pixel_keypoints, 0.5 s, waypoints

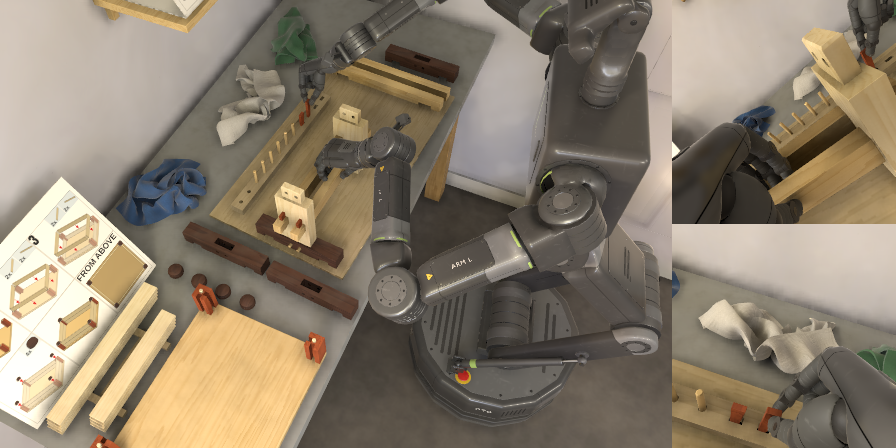R -72 -334 1597, -16 77 62, -82 -45 34, 0, tips 15 39 124, 17 56 126, 7 43 64, -10 41 57, -21 40 52. L 3 -124 1391, -16 48 86, 86 50 -12, 15, tips 15 -31 124, 21 -61 125, 4 -62 125, -12 -62 121, -27 -57 108. Base. Camera 1223, -3 -55 -83

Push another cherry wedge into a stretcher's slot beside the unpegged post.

R485233454487305449479301453t501512496i501488496m500501498r499503498l500502498 L509374500504423501497416500t502477492i499513495m501506498r500504499l500500500 B500500500
